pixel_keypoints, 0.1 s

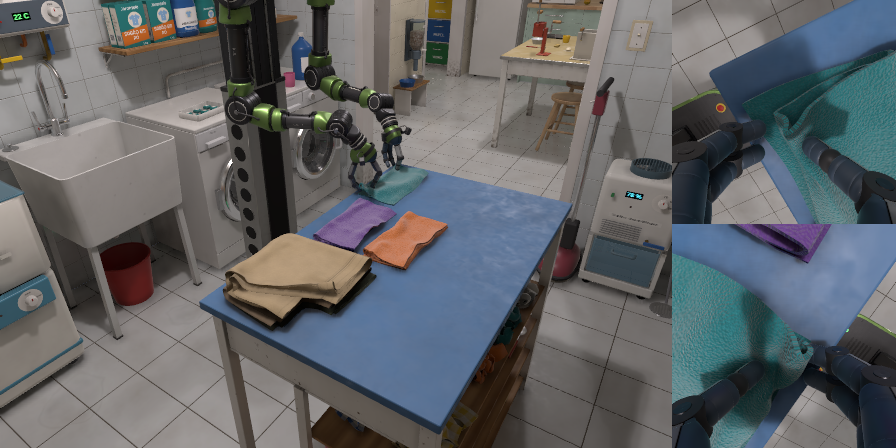R 103 -137 1702, 9 89 45, -100 7 5, 32, tips 0 -25 146, 12 24 147, -12 24 147. L 220 -226 1849, 11 88 46, 41 38 -83, 31, tips 0 24 145, 12 -23 147, -12 -23 147. Base. Camera 1638, -3 -86 -51

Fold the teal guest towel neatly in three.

R527390497537437499519438498i500500500m500500500 L556363497559410501554405496t500499500i500500500m500500500 B500500500
